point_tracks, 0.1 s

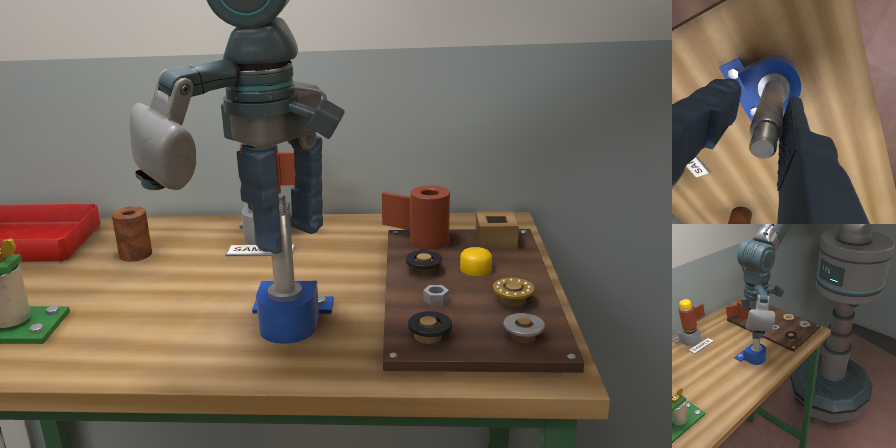R -64 13 747, 4 92 40, -71 31 -64, 36. Camera 399, -5 -92 -39
0: (261.9, 120.9, 0.700)
1: (292.1, 227.3, 0.765)
2: (249.8, 244.9, 0.729)

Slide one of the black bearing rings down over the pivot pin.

0: (258.9, 92.5, 0.689)
1: (289.7, 202.9, 0.755)
2: (246.6, 219.5, 0.719)
